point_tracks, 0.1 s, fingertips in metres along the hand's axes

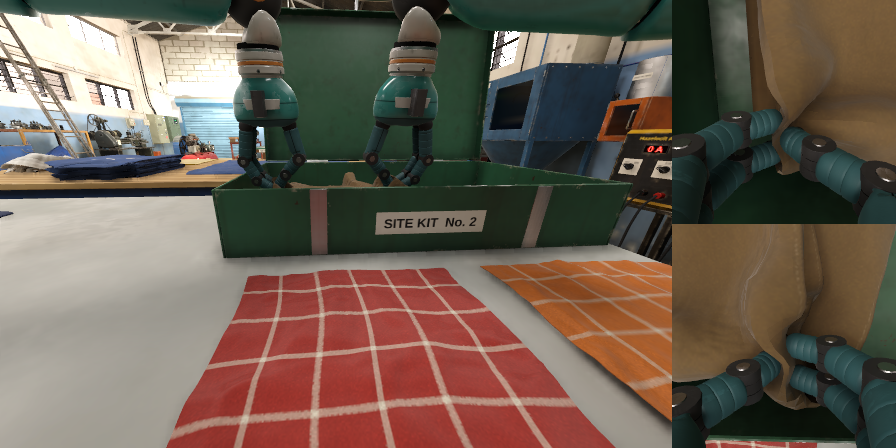R 96 -71 395, -3 87 49, 99 -5 13, 1, tips 0 -10 143, 12 8 144, -12 9 145. L -99 -69 397, 1 87 49, 100 -1 0, 0, tips 0 6 142, 12 -9 145, -12 -8 145. Base. Head 0 20. Camera 172, 0 -94 -34
0: (405.6, 97.7, 0.336)
1: (386.9, 180.1, 0.394)
2: (399.3, 179.8, 0.396)
3 thumb: (0.000, -0.010, 0.143)
4 index: (0.012, 0.008, 0.144)
5 middle: (-0.012, 0.009, 0.145)
10: (264.3, 99.3, 0.338)
11: (281.2, 181.0, 0.397)
12: (269.1, 181.0, 0.397)
13 thumb: (0.000, 0.006, 0.142)
14 index: (0.012, -0.009, 0.145)
15 middle: (-0.012, -0.008, 0.145)
base: (0.000, 0.000, 0.000)
head: (0.000, 0.348)

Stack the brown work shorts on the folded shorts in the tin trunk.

0: (403.8, 109.0, 0.340)
1: (387.1, 189.7, 0.395)
2: (398.8, 189.4, 0.397)
3 thumb: (0.000, 0.013, 0.130)
4 index: (0.012, -0.009, 0.136)
5 middle: (-0.012, -0.009, 0.136)
10: (266.0, 110.6, 0.343)
11: (281.3, 190.6, 0.398)
12: (269.2, 190.6, 0.398)
13 thumb: (0.000, -0.015, 0.129)
14 index: (0.012, 0.010, 0.135)
15 middle: (-0.012, 0.009, 0.136)
head: (0.002, 0.349)
